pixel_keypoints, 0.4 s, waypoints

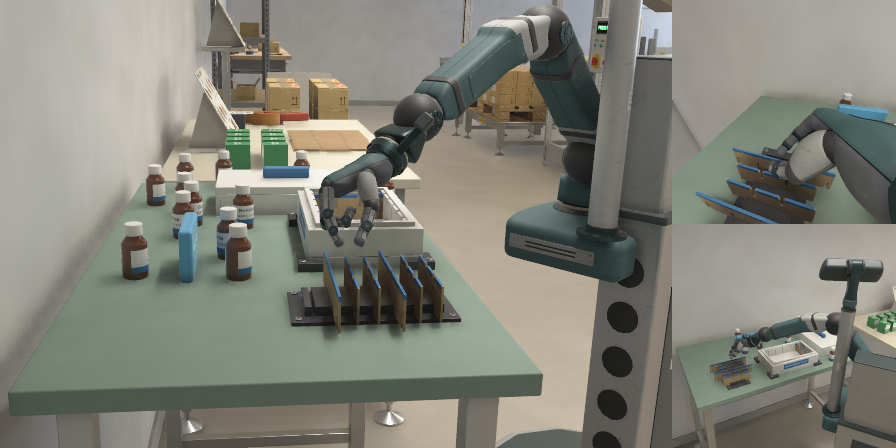R 18 18 1072, 2 90 -43, -100 0 -6, 4, tips 15 33 124, 15 61 126, 7 43 74. Base. Camera 393, 2 -97 -26

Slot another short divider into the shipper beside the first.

R508405500520517500503517500t500499500i500500500m500500500 B526501522
